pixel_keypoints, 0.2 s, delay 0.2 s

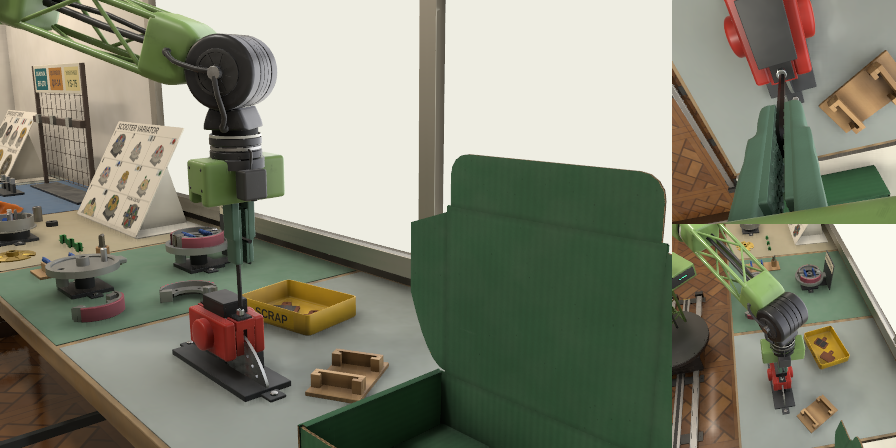R -121 54 884, 1 97 24, 80 -15 59, 4. Base. Camera 395, -2 -98 -21

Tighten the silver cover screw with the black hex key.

R405421505405564501410558506 B500500500
